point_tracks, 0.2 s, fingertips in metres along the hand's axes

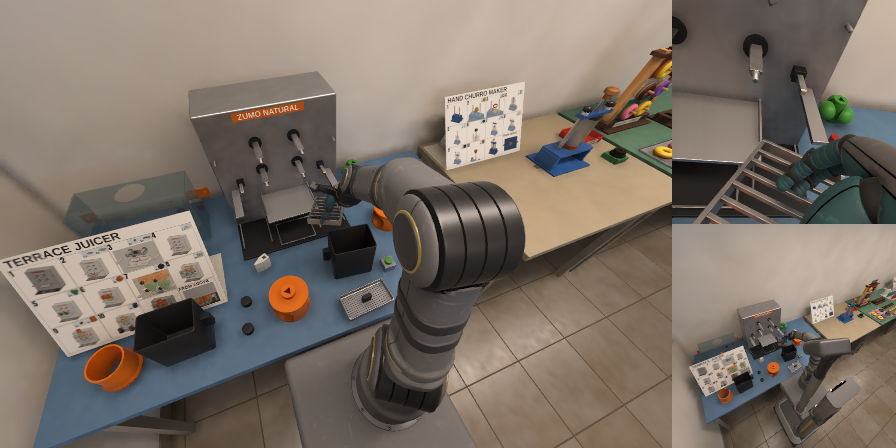R -29 -34 726, -43 64 63, 16 -63 76, 61, tips 13 4 105, 17 74 106, 4 81 105. Base. Camera 783, 0 -64 -77
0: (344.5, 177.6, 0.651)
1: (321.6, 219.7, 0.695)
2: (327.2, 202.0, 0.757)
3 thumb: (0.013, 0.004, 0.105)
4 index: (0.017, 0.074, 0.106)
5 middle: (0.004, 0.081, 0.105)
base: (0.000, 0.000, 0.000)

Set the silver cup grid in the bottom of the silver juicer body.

0: (325.8, 186.6, 0.652)
1: (303.7, 223.8, 0.710)
2: (312.7, 209.5, 0.758)
3 thumb: (0.015, 0.032, 0.101)
4 index: (0.017, 0.054, 0.103)
5 middle: (0.004, 0.070, 0.105)
